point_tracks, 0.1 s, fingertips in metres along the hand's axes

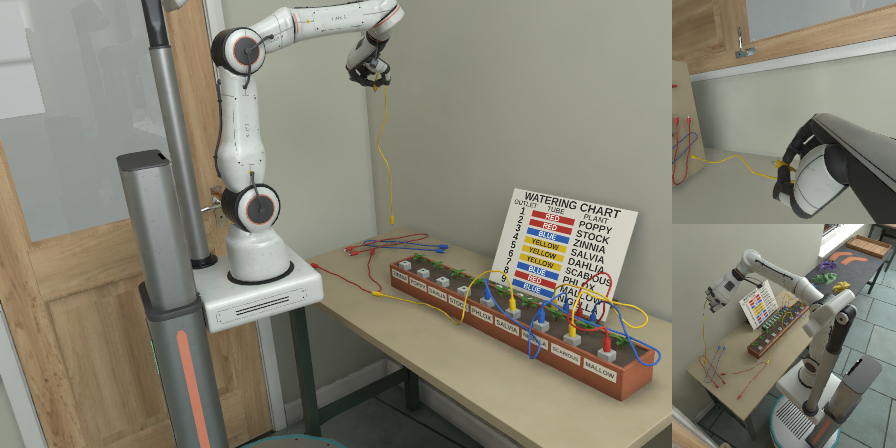R 129 -421 1709, 47 44 76, -81 -12 57, 0, tips 25 59 154, 25 86 156, 9 65 89, -14 62 79, -31 59 72. Base. Camera 1558, -10 -94 -33
0: (360.2, 57.9, 1.617)
1: (380.5, 84.1, 1.703)
2: (374.9, 84.3, 1.715)
3 thumb: (0.025, 0.059, 0.154)
4 index: (0.025, 0.086, 0.156)
5 middle: (0.009, 0.065, 0.089)
6 ring: (-0.014, 0.062, 0.079)
7 little: (-0.031, 0.059, 0.072)
base: (0.000, 0.000, 0.000)

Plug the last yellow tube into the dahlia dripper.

0: (360.1, 58.0, 1.617)
1: (380.4, 84.2, 1.703)
2: (374.8, 84.4, 1.715)
3 thumb: (0.026, 0.066, 0.150)
4 index: (0.026, 0.079, 0.153)
5 middle: (0.009, 0.064, 0.088)
6 ring: (-0.014, 0.061, 0.078)
